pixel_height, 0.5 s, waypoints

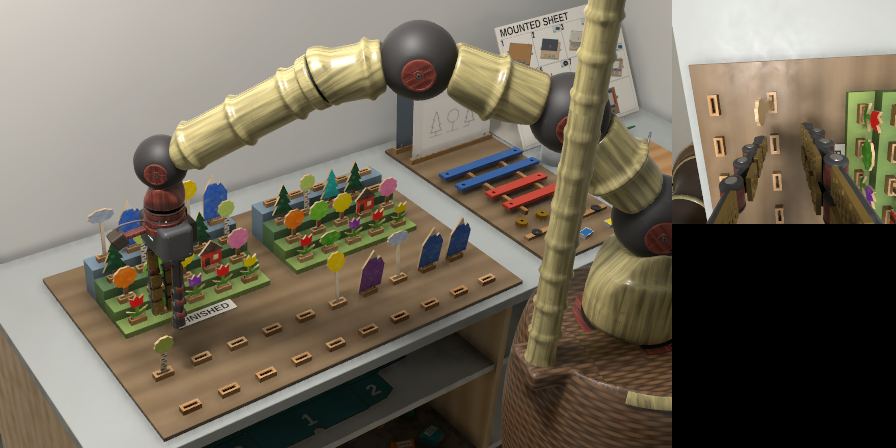R -231 1026 1305, 0 100 0, -57 0 82, 37. Base. Camera 1155, 2 55 84, 100 -4 0

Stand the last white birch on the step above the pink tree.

R160322122499499500500 B500500500
